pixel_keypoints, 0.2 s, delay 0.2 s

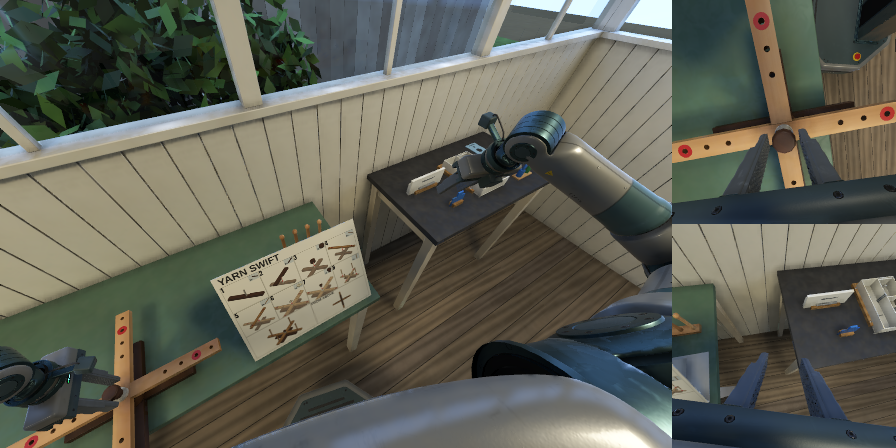R 328 -104 673, -9 19 98, 98 -15 12, 50. L -547 411 572, 0 65 76, 46 67 -58, 46. Base. Head -16 50. Camera 806, 0 -65 -76

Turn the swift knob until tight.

R642419500 L233742499288752531263749469
